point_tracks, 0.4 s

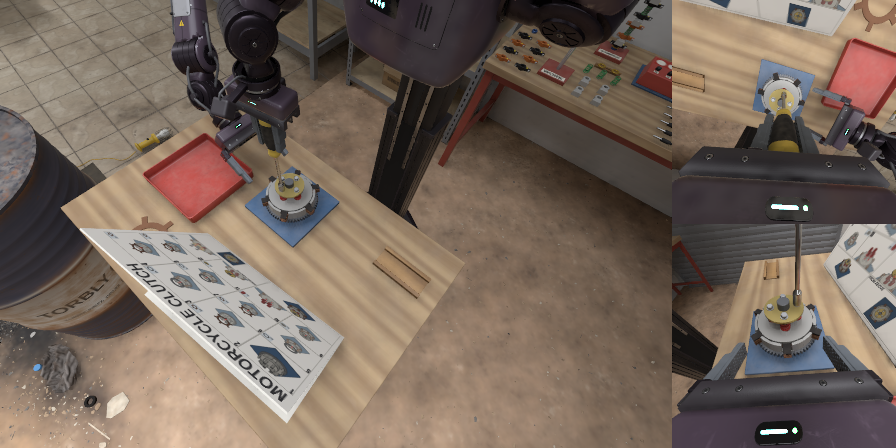R -175 -149 757, 61 75 24, -66 65 -38, 110. L -122 -158 573, -4 46 89, -86 -46 20, 29. Base. Camera 1539, 4 -47 -88
0: (231.9, 123.9, 0.729)
1: (283.8, 149.1, 0.782)
2: (245.2, 179.1, 0.733)
10: (259.2, 85.3, 0.467)
11: (260.2, 134.6, 0.578)
12: (281.5, 145.1, 0.569)
base: (0.000, 0.000, 0.000)

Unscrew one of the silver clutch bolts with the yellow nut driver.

0: (232.0, 123.8, 0.729)
1: (283.8, 149.1, 0.782)
2: (245.2, 179.1, 0.733)
10: (261.4, 85.7, 0.466)
11: (266.5, 141.4, 0.570)
12: (276.9, 138.9, 0.575)
